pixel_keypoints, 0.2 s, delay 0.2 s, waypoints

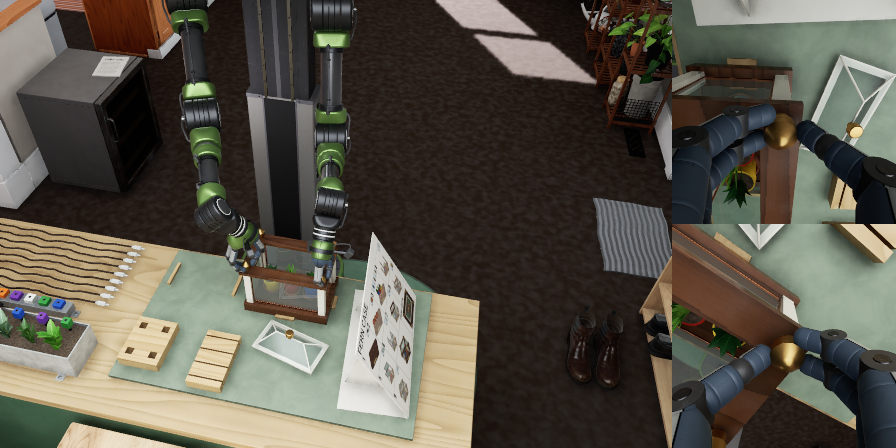R -256 114 1719, -1 72 69, -89 30 -34, 17, tips 0 -17 144, 12 16 146, -12 18 146. L -38 151 1681, -1 72 69, -26 66 -70, 17, tips 0 17 145, 12 -15 146, -12 -20 147. Base. Camera 2301, 1 -72 -69

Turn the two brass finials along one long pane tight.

R407513499414559494407557504t500513494i500489496m500487496 L485534500482580506489575495t500492497i500505499m500512496 B501500500
